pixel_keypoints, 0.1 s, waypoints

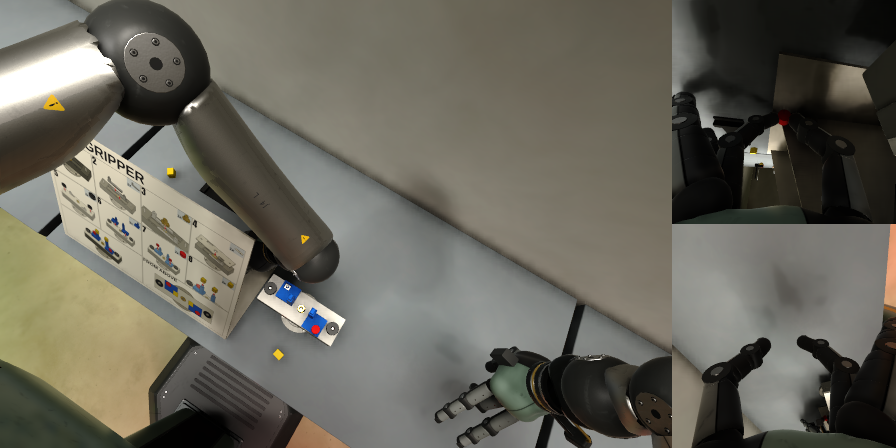R 253 261 554, -12 36 92, -72 61 -33, 30, tips 0 -25 145, 23 103 129, 0 23 147, -23 103 129. L -192 56 722, -55 7 83, -44 82 -36, 10, tips 0 14 145, 23 -97 134, 0 -13 146, -23 -91 139. Base. Camera 1582, 11 -36 -93

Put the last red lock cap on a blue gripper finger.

R694737500654713499639744502t500500500i500500500m500500500r500500500 L437529491413537495418526490t500493498i500508505m500511497r500503502 B500500500
